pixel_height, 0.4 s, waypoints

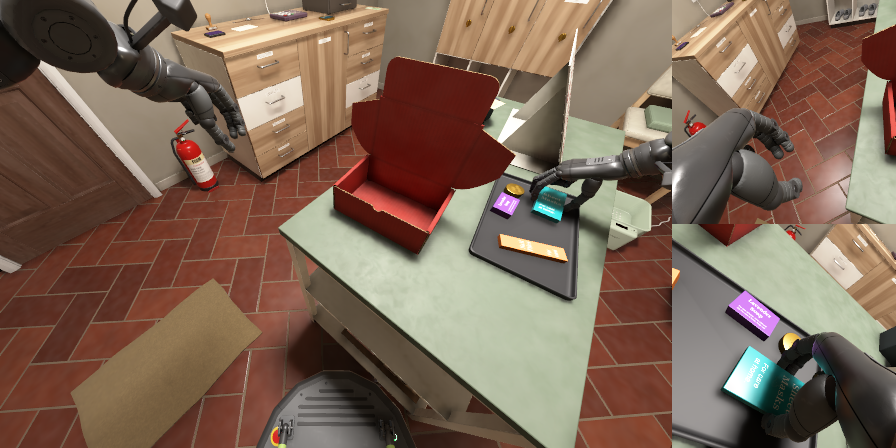R 553 416 406, 0 100 0, -77 0 64, 53, tips 15 11 124, 24 79 125, 7 79 125, -10 40 61, -21 40 55. L -191 223 381, 26 97 1, 0 1 -100, 31, tips 15 -23 125, 24 -70 125, 6 -70 126, -10 -41 66, -21 -39 59. Base. Head 0 41. Camera 442, 0 78 62, 100 0 0

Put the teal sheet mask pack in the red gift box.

R561189064500500500486t500515498i499492499m500492498r500501497l500501498 L231136219500500500501t500500500i500500500m500500500r500500500l500500500 B500500500 E499500
